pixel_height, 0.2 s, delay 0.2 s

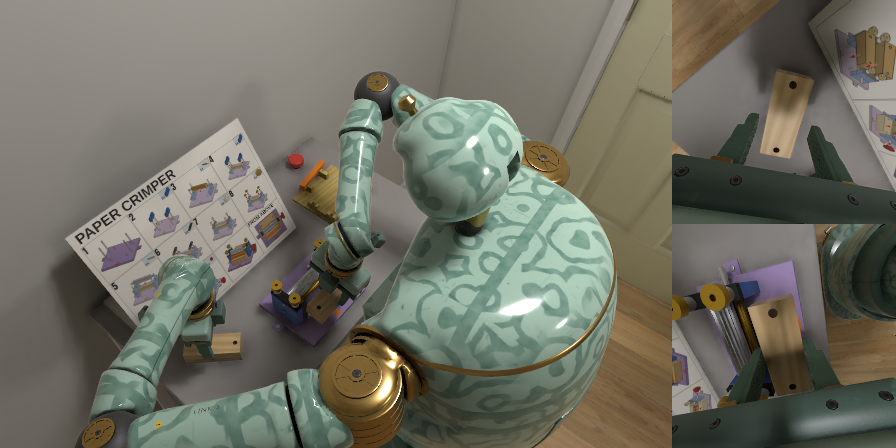R 1 901 551, -13 99 11, 77 17 -62, 43. L -246 930 462, 0 100 -1, -7 1 100, 58. Base. Camera 996, 1 78 63, 100 -1 0

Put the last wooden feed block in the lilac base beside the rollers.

R333292087500501500488 L208336066
